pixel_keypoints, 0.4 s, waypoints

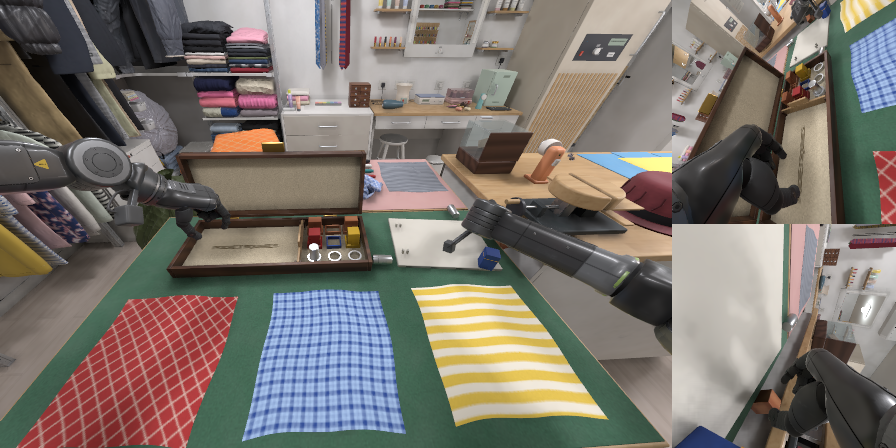R 455 19 645, 80 43 41, -8 -61 79, 23, tips 15 20 124, 15 74 126, 7 43 74, -10 40 66, -21 39 60. L -286 13 512, -11 66 74, -79 39 -47, 26, tips 15 -19 124, 15 -75 125, 6 -43 74, -10 -40 66, -21 -39 59. Base. Head -3 30. Camera 1268, 1 -77 -64

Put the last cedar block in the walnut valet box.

R641487535668521529660511519t500500500i500499500m500500500r500500500l500500499 L356446500366512503384502497t500500500i500500500m500500500r500499500l500500500 B500500500
